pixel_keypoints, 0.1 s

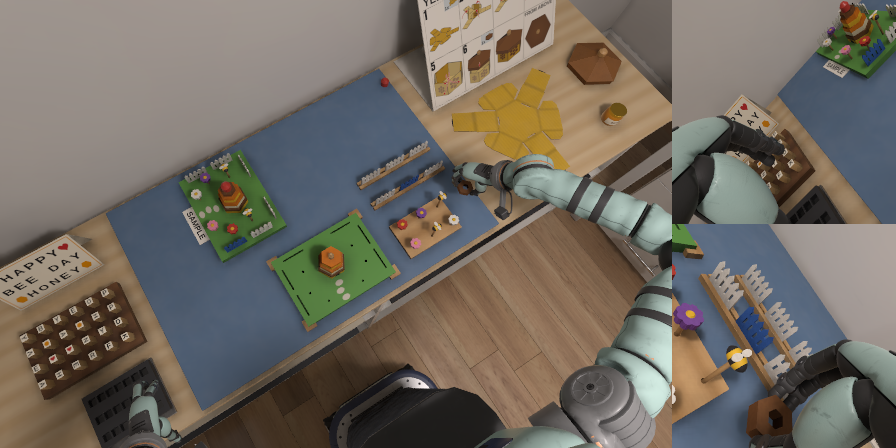R 305 -87 1092, 0 32 95, -75 -63 21, 27, tips 13 20 104, 20 60 106, 5 59 106. L -291 317 786, 0 32 95, 53 80 -28, 81, tips 13 10 103, 18 -89 104, 3 -89 105. Base. Camera 1098, 0 -32 -95

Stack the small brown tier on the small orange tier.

R630413469621454473610441471t501514497i499493499m500492498 L299784500341818500316737500 B500500500
